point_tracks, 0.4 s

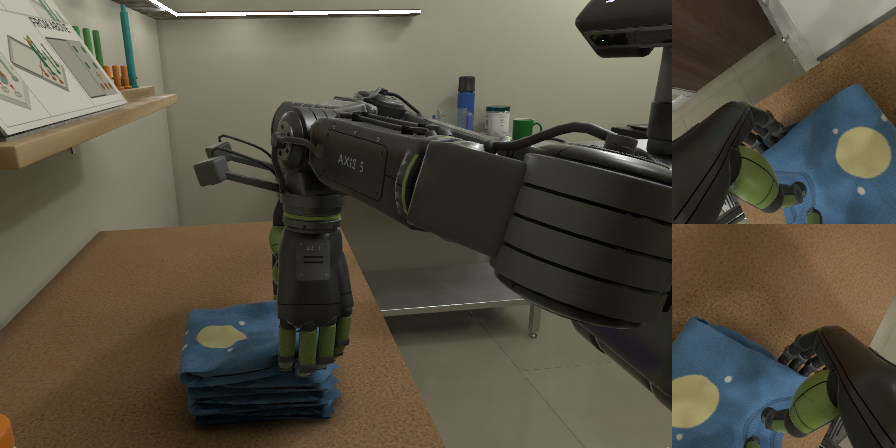R -67 102 686, 0 97 -26, -11 26 96, 53, tips 15 13 125, 21 81 126, 4 82 125, -12 79 122, -28 81 109. L -53 126 595, -16 67 73, -13 -74 65, 50, tips 15 -15 124, 21 -79 125, 4 -80 125, -12 -77 121, -28 -80 109. Base. Camera 1187, -2 -96 -29
0: (286.2, 212.6, 0.717)
1: (284.5, 297.5, 0.651)
2: (283.3, 304.1, 0.721)
3: (0.015, 0.013, 0.125)
4: (0.021, 0.081, 0.126)
5: (0.004, 0.082, 0.125)
6: (-0.012, 0.079, 0.122)
7: (-0.028, 0.081, 0.109)
10: (300.2, 270.2, 0.507)
11: (285.6, 308.0, 0.617)
12: (290.2, 362.4, 0.572)
13: (0.015, -0.015, 0.124)
14: (0.021, -0.079, 0.125)
15: (0.004, -0.080, 0.125)
16: (-0.012, -0.077, 0.121)
17: (-0.028, -0.080, 0.109)
base: (0.000, 0.000, 0.000)

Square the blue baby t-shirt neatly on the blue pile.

0: (286.2, 212.8, 0.717)
1: (284.5, 297.7, 0.651)
2: (283.3, 304.3, 0.721)
3: (0.015, 0.012, 0.124)
4: (0.021, 0.080, 0.126)
5: (0.005, 0.080, 0.125)
6: (-0.012, 0.082, 0.122)
7: (-0.028, 0.084, 0.109)
10: (300.1, 270.3, 0.508)
11: (285.5, 307.7, 0.618)
12: (290.2, 362.7, 0.572)
13: (0.015, -0.014, 0.124)
14: (0.021, -0.080, 0.125)
15: (0.004, -0.078, 0.125)
16: (-0.012, -0.080, 0.121)
17: (-0.028, -0.082, 0.109)
